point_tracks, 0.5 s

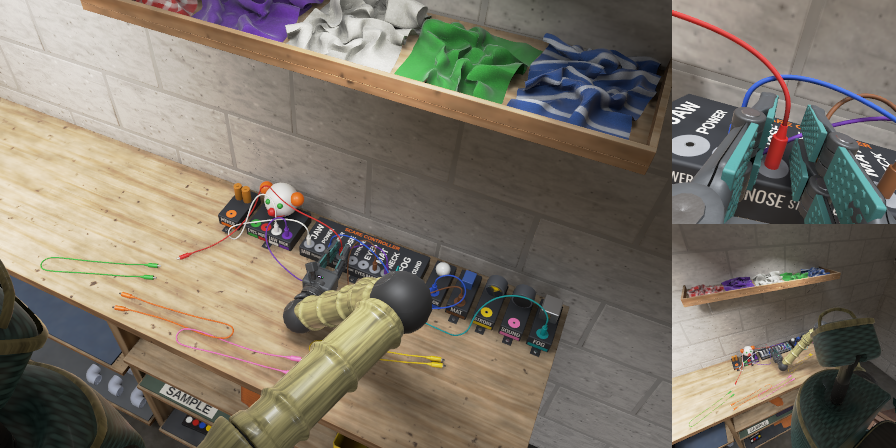R 10 77 1717, 43 -67 60, 90 33 -29, 22. Camera 2249, 0 -66 -75
0: (318.9, 283.2, 1.646)
1: (331.7, 248.5, 1.723)
2: (345.6, 253.8, 1.711)

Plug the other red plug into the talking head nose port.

0: (302.7, 282.0, 1.568)
1: (312.0, 251.1, 1.664)
2: (326.9, 256.0, 1.656)
